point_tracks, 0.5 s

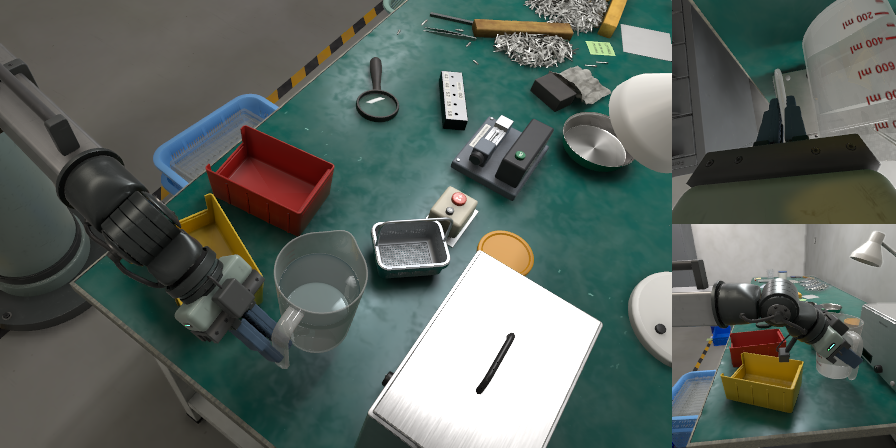R -77 154 676, 63 68 36, 51 -72 47, 10. Camera 777, 6 -57 -82
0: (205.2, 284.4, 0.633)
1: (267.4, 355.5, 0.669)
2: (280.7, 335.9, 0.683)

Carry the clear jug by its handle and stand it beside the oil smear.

0: (197.9, 254.4, 0.590)
1: (268.4, 327.7, 0.628)
2: (278.0, 313.9, 0.637)
